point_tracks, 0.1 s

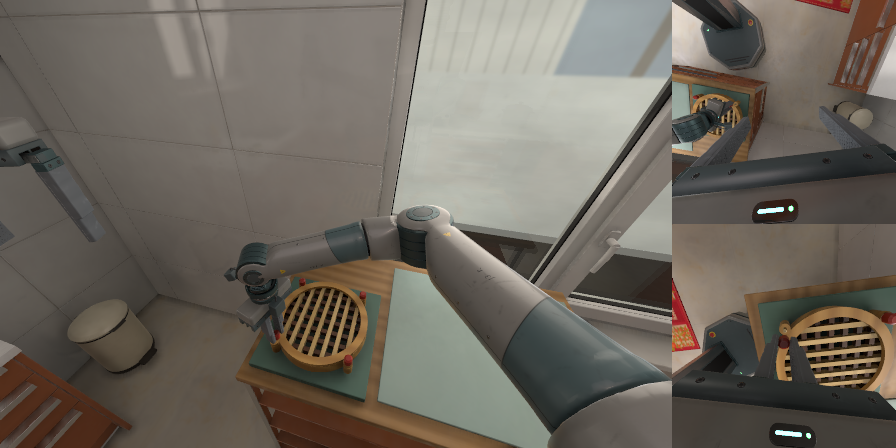R -162 291 657, 0 81 59, 51 -51 69, 21. L -451 15 384, 0 81 59, -100 4 -6, 128. Base. Camera 739, 0 -81 -59
0: (266.7, 304.5, 0.587)
1: (268.9, 338.4, 0.643)
2: (279.3, 326.0, 0.671)
10: (-19.5, 158.5, 0.313)
11: (-5.5, 234.5, 0.379)
12: (95.7, 230.5, 0.388)
base: (0.000, 0.000, 0.000)

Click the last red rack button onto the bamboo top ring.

0: (267.1, 305.8, 0.591)
1: (271.7, 335.9, 0.655)
2: (276.8, 329.9, 0.669)
10: (-18.7, 158.1, 0.313)
11: (-4.9, 234.1, 0.379)
12: (96.5, 230.3, 0.388)
